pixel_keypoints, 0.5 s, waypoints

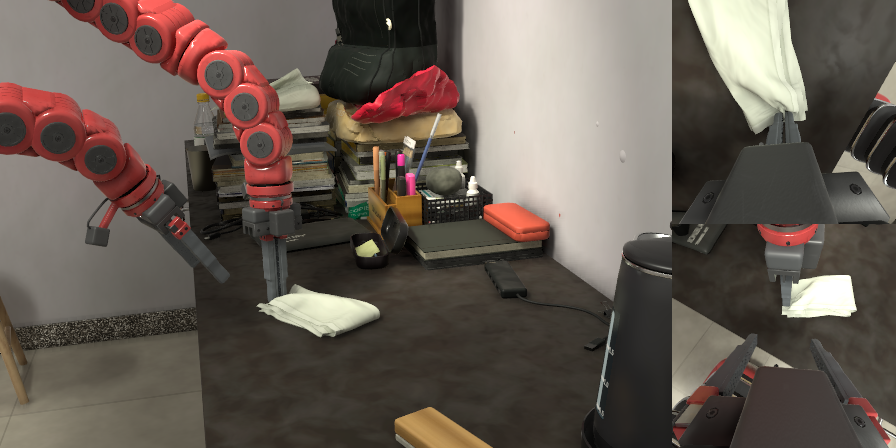R -187 60 1191, 50 67 55, 58 21 -79, 79. L -90 107 1274, 5 98 20, -84 15 -53, 3. Camera 474, -5 -96 -28

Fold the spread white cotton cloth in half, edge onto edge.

R318476500 L433491498428609496447602500
